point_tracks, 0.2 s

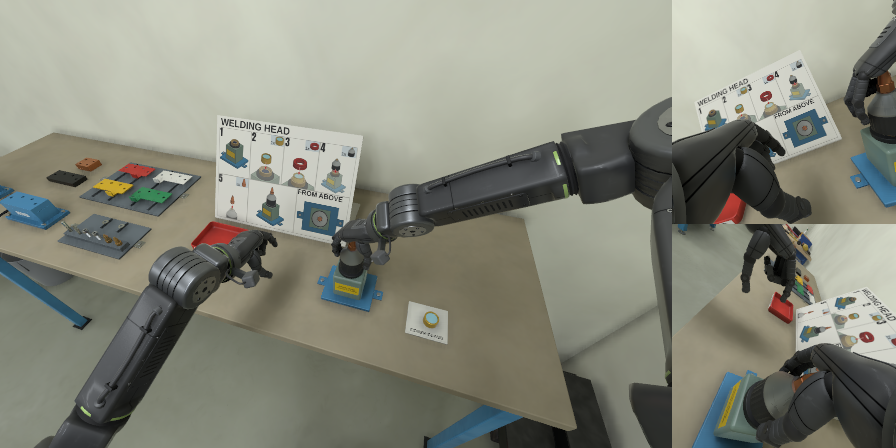R 35 74 601, 1 72 70, -81 -40 42, 57, tips 13 4 105, 20 74 105, 6 74 106, -8 34 55, -18 33 50. L -136 72 580, 34 47 81, -6 88 -48, 37, tips 13 -5 105, 12 -73 106, 5 -37 63, -9 -34 56, -18 -33 50. Base. Head -6 45. Camera 604, 0 -70 -71
0: (353.3, 216.4, 0.517)
1: (366.6, 265.3, 0.584)
2: (336.7, 249.0, 0.617)
3: (0.013, 0.004, 0.105)
4: (0.020, 0.074, 0.105)
5: (0.006, 0.074, 0.106)
6: (-0.008, 0.034, 0.055)
7: (-0.018, 0.033, 0.050)
10: (233.4, 231.8, 0.483)
11: (267.7, 270.4, 0.567)
12: (272.4, 244.7, 0.594)
13: (0.013, -0.005, 0.105)
14: (0.012, -0.073, 0.106)
15: (0.005, -0.037, 0.063)
16: (-0.009, -0.034, 0.056)
17: (-0.018, -0.033, 0.050)
base: (0.000, 0.000, 0.000)
head: (-0.105, 0.787)

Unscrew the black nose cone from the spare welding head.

0: (354.4, 215.3, 0.518)
1: (362.0, 267.9, 0.579)
2: (342.3, 243.9, 0.626)
10: (234.5, 231.6, 0.483)
11: (268.5, 270.2, 0.567)
12: (273.2, 244.6, 0.594)
